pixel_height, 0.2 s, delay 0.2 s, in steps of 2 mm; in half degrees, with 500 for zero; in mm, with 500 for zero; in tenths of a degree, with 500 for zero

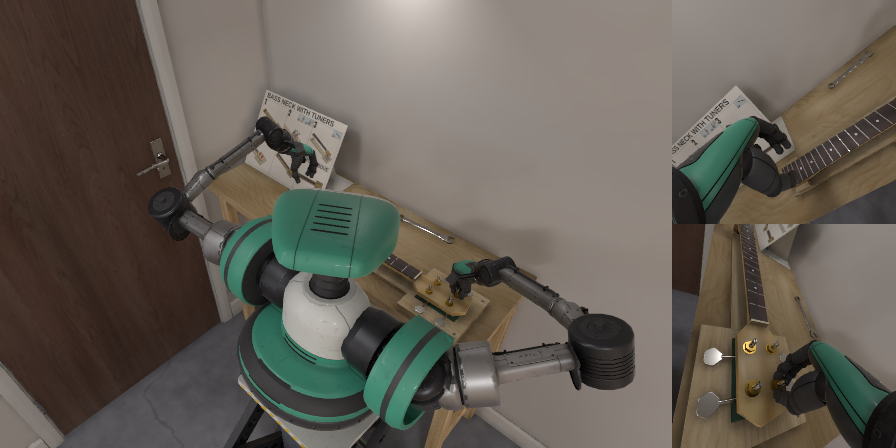R 337 967 834, 0 100 1, -21 -1 98, 9, tips 13 33 124, 25 57 126, 6 56 126, -10 42 56, -22 41 51. L -100 811 1165, -1 100 -1, -68 -1 -73, 33, tips 15 -23 124, 23 -71 125, 6 -71 125, -10 -40 66, -21 -39 60. Base. Camera 1890, 0 65 76, 100 0 0

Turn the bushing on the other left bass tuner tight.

R457292460499572501491t505514496i497490496m499492496r500500500l501500501 L303175540500500500501t500500500i500500499m500500500r500500500l500500500 B500500500
